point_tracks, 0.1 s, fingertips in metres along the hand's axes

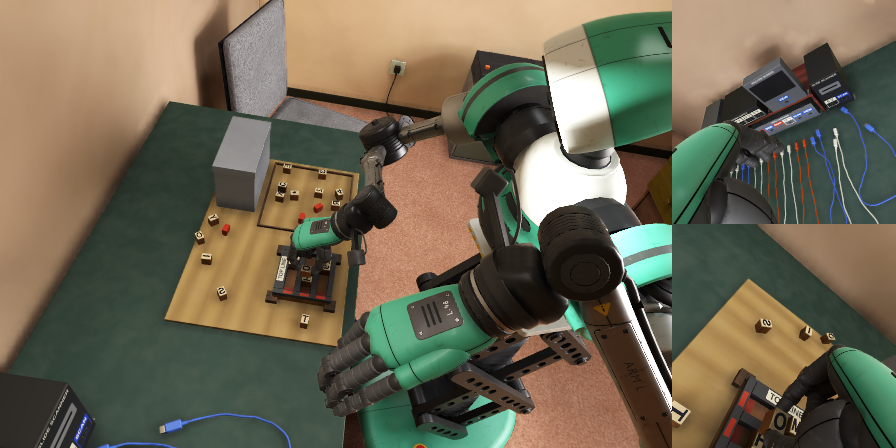R -59 89 993, -12 66 74, -98 -18 0, 6, tips 15 32 124, 15 63 125, 6 44 68, -10 40 60, -21 40 54. L 50 144 492, -12 66 74, 98 -6 21, 96, tips 15 12 123, 21 -106 124, 4 -106 125, -13 -107 122, -28 -104 102. Base. Camera 902, 12 -66 -74
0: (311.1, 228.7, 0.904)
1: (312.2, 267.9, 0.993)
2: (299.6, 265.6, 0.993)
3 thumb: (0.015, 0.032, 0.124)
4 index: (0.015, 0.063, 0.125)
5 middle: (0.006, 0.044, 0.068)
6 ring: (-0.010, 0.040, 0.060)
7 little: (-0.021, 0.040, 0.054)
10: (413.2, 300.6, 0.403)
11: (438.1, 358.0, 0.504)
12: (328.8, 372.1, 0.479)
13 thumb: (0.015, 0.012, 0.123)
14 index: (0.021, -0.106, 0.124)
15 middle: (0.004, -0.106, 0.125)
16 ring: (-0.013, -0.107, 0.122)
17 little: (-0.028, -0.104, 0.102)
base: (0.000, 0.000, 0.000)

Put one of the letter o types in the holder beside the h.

0: (310.2, 240.4, 0.921)
1: (310.4, 277.6, 1.010)
2: (300.9, 276.1, 1.010)
3 thumb: (0.015, 0.042, 0.122)
4 index: (0.016, 0.053, 0.122)
5 middle: (0.006, 0.044, 0.066)
6 ring: (-0.010, 0.041, 0.058)
7 little: (-0.021, 0.040, 0.053)
10: (413.0, 299.9, 0.403)
11: (438.0, 357.4, 0.504)
12: (328.6, 371.5, 0.480)
